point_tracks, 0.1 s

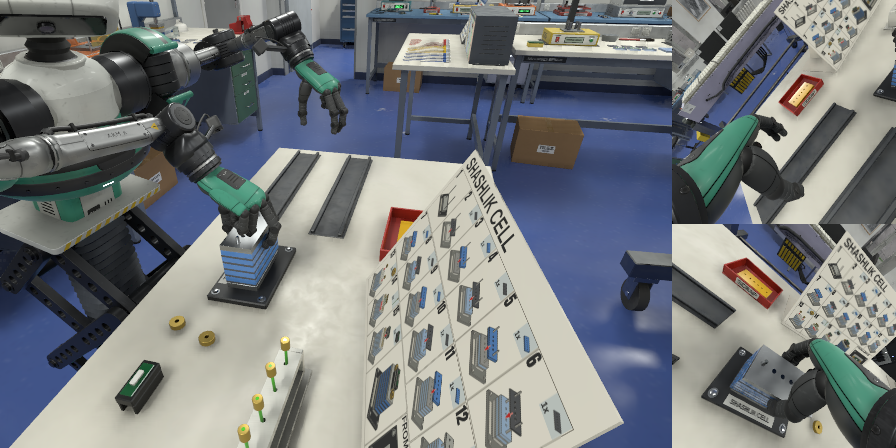R -152 22 714, -1 84 54, 97 13 -18, 50, tips 15 12 124, 25 78 125, 6 78 126, -10 43 56, -22 42 51. L -38 -233 935, 0 84 54, -84 -30 46, 77, tips 15 -1 124, 24 -93 125, 7 -93 126, -10 -40 66, -22 -39 59. Base. Camera 496, 0 -84 -54
0: (241.8, 174.3, 0.649)
1: (231.2, 232.7, 0.721)
2: (268.3, 238.2, 0.708)
3: (0.015, 0.012, 0.124)
4: (0.025, 0.078, 0.125)
5: (0.006, 0.078, 0.126)
6: (-0.010, 0.043, 0.056)
7: (-0.022, 0.042, 0.051)
10: (317.7, 68.6, 0.870)
11: (302.1, 119.0, 0.958)
12: (336.2, 126.6, 0.913)
13: (0.015, -0.001, 0.124)
14: (0.024, -0.093, 0.125)
15: (0.007, -0.093, 0.126)
16: (-0.010, -0.040, 0.066)
17: (-0.022, -0.039, 0.059)
base: (0.000, 0.000, 0.000)

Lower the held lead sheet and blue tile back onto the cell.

0: (241.6, 174.3, 0.650)
1: (234.4, 233.2, 0.720)
2: (264.3, 237.7, 0.710)
3: (0.015, 0.013, 0.124)
4: (0.025, 0.078, 0.126)
5: (0.006, 0.077, 0.126)
7: (-0.021, 0.042, 0.051)
10: (317.5, 68.5, 0.870)
11: (301.9, 118.9, 0.958)
12: (336.1, 126.5, 0.913)
13: (0.015, 0.000, 0.124)
16: (-0.010, -0.041, 0.065)
17: (-0.021, -0.039, 0.059)
